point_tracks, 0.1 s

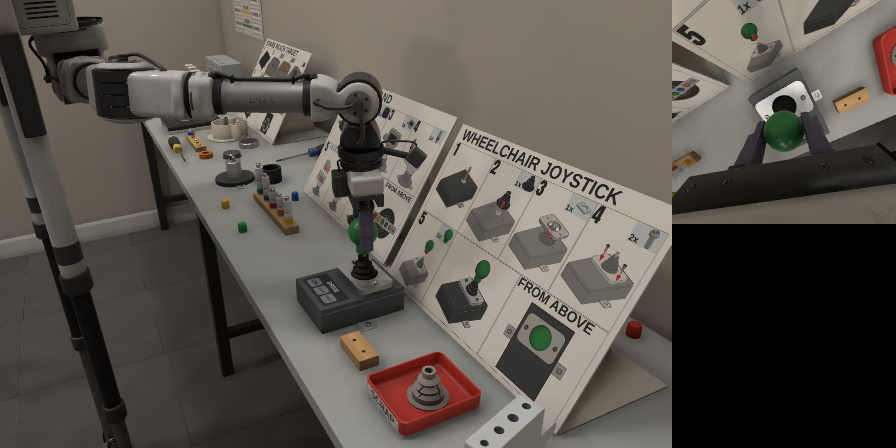R 44 19 920, 5 90 44, 13 43 -89, 46. Base. Camera 541, -4 -90 -43
0: (360.2, 164.7, 0.867)
1: (358.8, 225.8, 0.950)
2: (366.1, 244.3, 0.891)
base: (0.000, 0.000, 0.000)

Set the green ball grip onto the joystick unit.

0: (360.3, 165.9, 0.868)
1: (358.0, 224.9, 0.957)
2: (367.1, 247.7, 0.884)
